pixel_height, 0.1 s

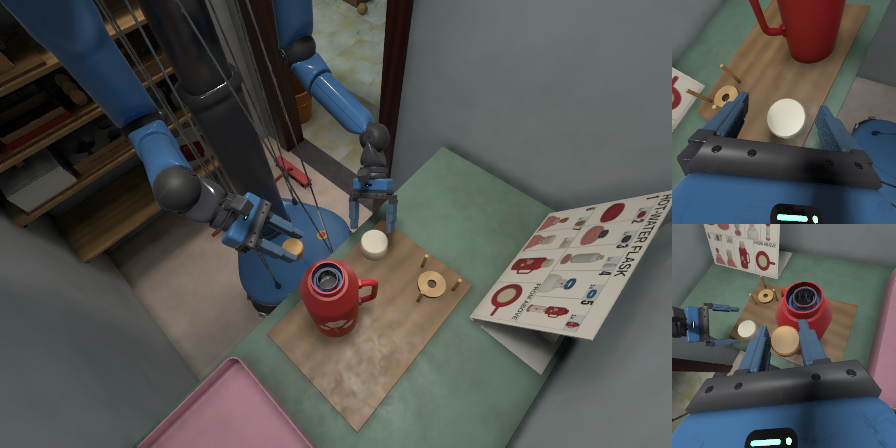R -118 565 283, 76 62 -18, -23 -1 -97, 40. L 49 748 425, -5 63 -78, -86 36 35, 94. Base. Camera 867, -5 86 50, 100 6 0

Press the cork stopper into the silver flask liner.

R286252326500500500490 L372226104500476530500 B500500500
